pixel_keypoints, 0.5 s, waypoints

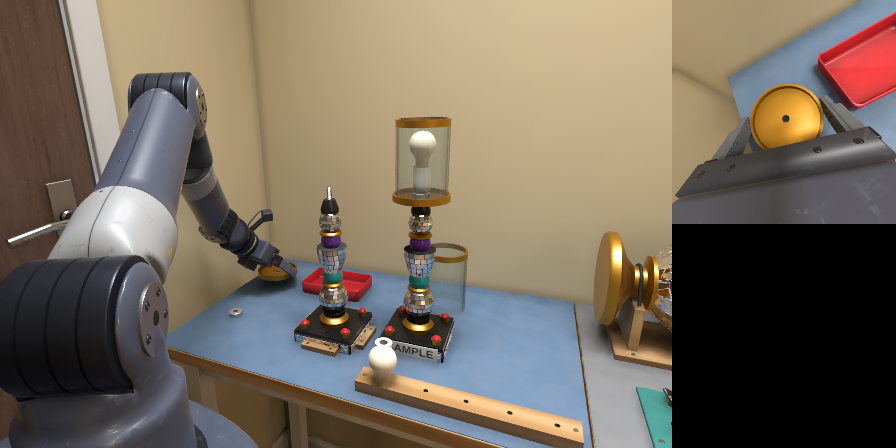R -151 111 1075, 46 50 73, 78 16 -61, 99. Base. Camera 458, -4 -96 -29

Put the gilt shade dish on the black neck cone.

R400456340433495346452514310 B500500500
